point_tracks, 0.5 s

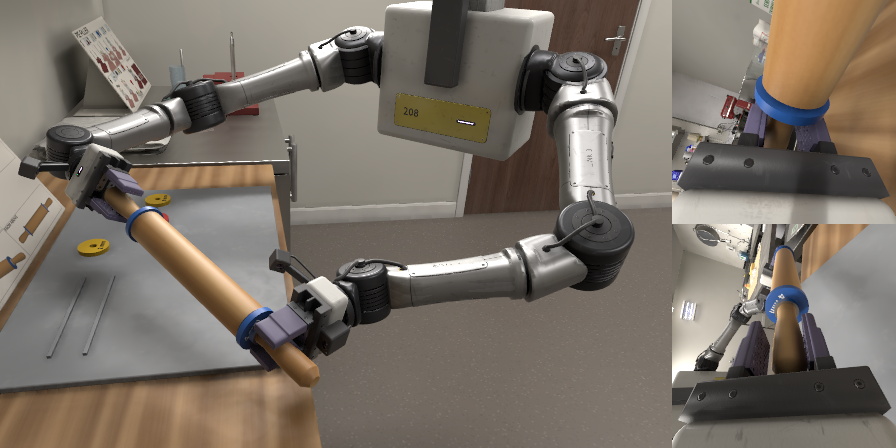R -330 -35 824, 71 50 -50, -52 85 12, 38. L -81 146 647, -70 29 -66, -22 78 58, 31. Base. Camera 517, 3 -89 -46
0: (84.1, 165.5, 0.884)
1: (129.9, 184.5, 0.821)
2: (112.3, 216.4, 0.828)
10: (336.8, 304.8, 0.726)
11: (264.9, 357.0, 0.662)
12: (271.2, 329.3, 0.632)
base: (0.000, 0.000, 0.000)

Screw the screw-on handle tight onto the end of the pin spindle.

0: (85.5, 168.9, 0.889)
1: (140.6, 195.6, 0.847)
2: (102.6, 211.1, 0.810)
10: (336.4, 304.2, 0.725)
11: (264.8, 353.3, 0.659)
12: (270.7, 331.6, 0.634)
